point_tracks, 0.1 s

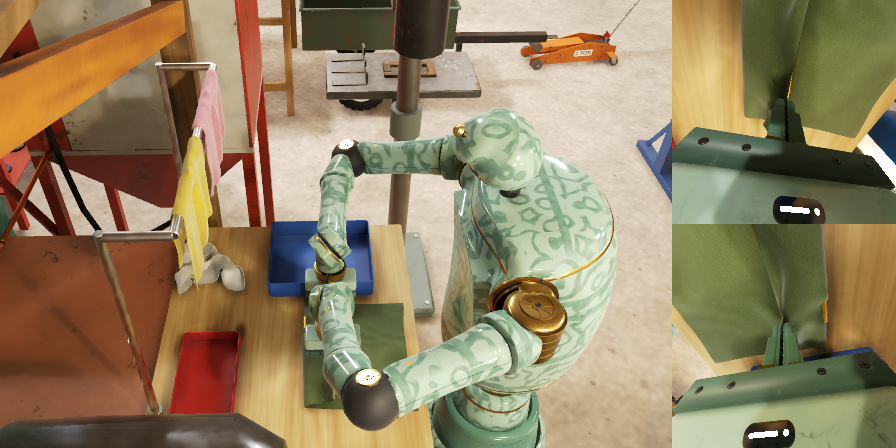R -11 202 1541, 1 75 66, -100 1 0, 2. L -6 308 1423, 1 74 67, 100 -2 0, 2. Base. Camera 1235, 0 -75 -66
0: (329.5, 274.2, 1.461)
1: (335.0, 310.2, 1.541)
2: (325.6, 310.4, 1.541)
10: (331.5, 331.5, 1.342)
11: (337.3, 366.9, 1.423)
12: (327.1, 367.1, 1.423)
base: (0.000, 0.000, 0.000)

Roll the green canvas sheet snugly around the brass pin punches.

0: (333.3, 274.6, 1.462)
1: (338.3, 310.7, 1.542)
2: (329.6, 310.8, 1.542)
10: (335.5, 332.2, 1.344)
11: (340.9, 367.6, 1.424)
12: (331.4, 367.8, 1.424)
